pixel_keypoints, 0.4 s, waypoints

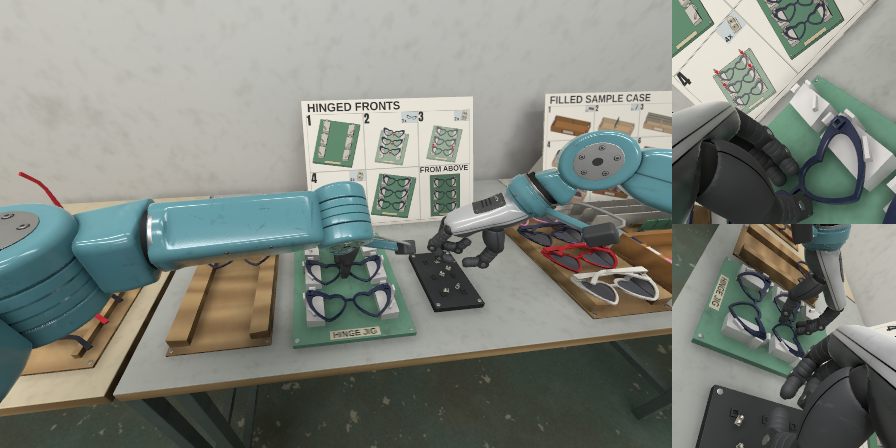R 204 69 441, 0 80 60, -95 -18 25, 4, tips 18 33 106, 18 61 108, 6 44 75. L 15 80 505, 0 78 62, 6 62 -78, 21, tips 15 -29 125, 21 -65 125, 4 -66 126. Base. Camera 393, 0 -80 -60

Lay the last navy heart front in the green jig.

R641470500627561498608556501t500500500i500500500m500500500 L504474483504565479502538490t500502500i500499500m500499500 B500500500
